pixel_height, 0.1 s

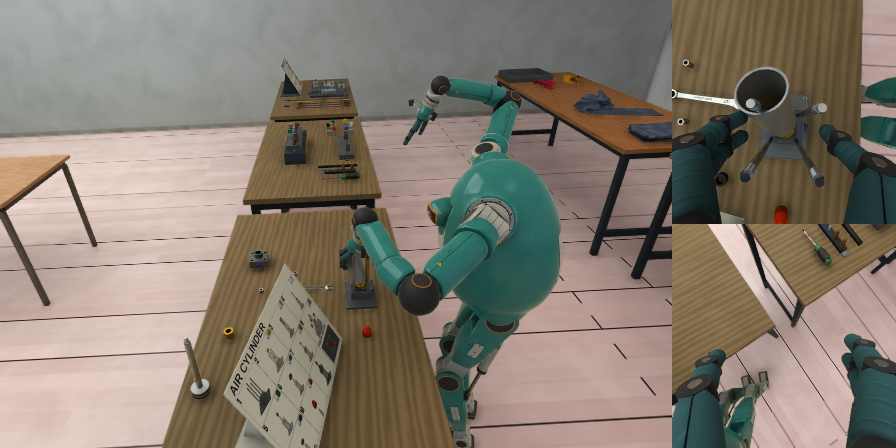R 298 596 1713, -37 91 21, 48 -1 88, 126, tips 0 -75 146, 12 74 147, -12 74 147. L 49 807 1116, -5 91 40, 100 3 5, 79, tips 0 48 146, 12 -47 147, -12 -48 146. Base. Camera 940, -2 51 86, 100 3 0

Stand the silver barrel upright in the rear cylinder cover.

R412135343t500500500i500500500m500500500 L359261136500500500499t500501500i500500500m500500500 B500500500
